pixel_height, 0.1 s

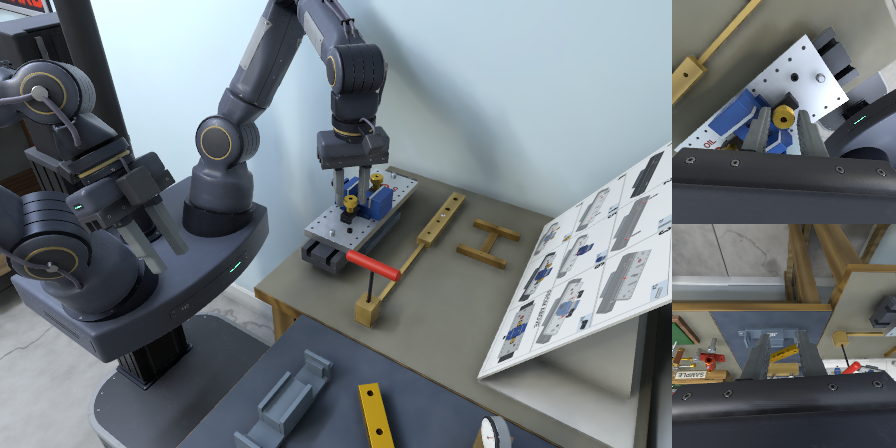R -211 387 441, 44 87 -22, 44 0 90, 30. L 34 440 662, 1 100 -1, -98 0 -22, 30. Base. Camera 547, 1 60 80, 100 -2 0

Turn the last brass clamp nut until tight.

R167254160 L350196107500440501500 B500500500
